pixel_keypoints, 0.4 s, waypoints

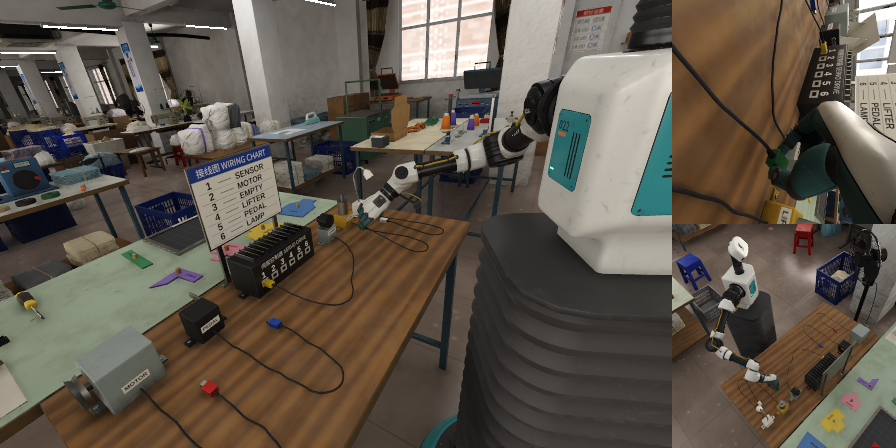R 104 5 1143, -41 58 70, -61 40 -69, 6, tips 15 31 124, 15 61 125, 6 44 64, -10 41 57, -22 41 52. Base. Camera 563, -9 -90 -43

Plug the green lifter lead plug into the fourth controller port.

R530479433514508435513510441t502519494i503481493m500501498r500502499l500500499 B500500500
